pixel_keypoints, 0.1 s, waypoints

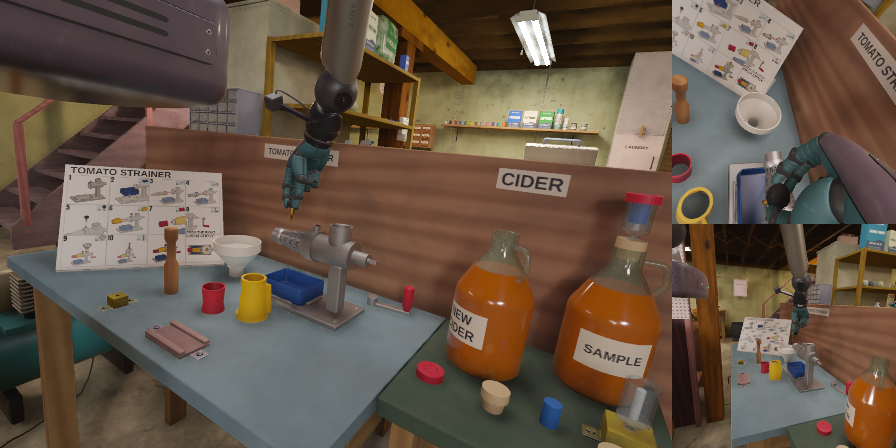R -88 -44 743, -15 99 5, -38 -11 92, 18, tips 15 29 124, 24 62 126, 7 62 125, -10 43 56, -22 42 51. Camera 1110, 9 -97 -21

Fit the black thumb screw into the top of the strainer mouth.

R489374491483462523478459503t502515496i498491497m500495498r500500500l500500501
